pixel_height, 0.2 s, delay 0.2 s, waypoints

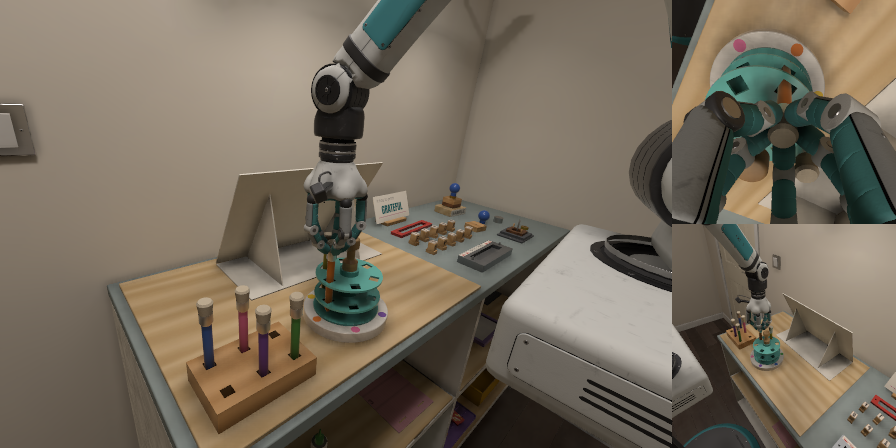R 12 237 528, 2 100 0, -37 1 93, 15, tips 0 -16 146, 14 -5 146, 9 12 147, -9 13 146, -15 -5 147. Base. Camera 420, 3 35 94, 100 -8 0

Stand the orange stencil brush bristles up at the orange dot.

R331246177500500500489t500502499i496501498m497496498r502497498l504501498 B501500500
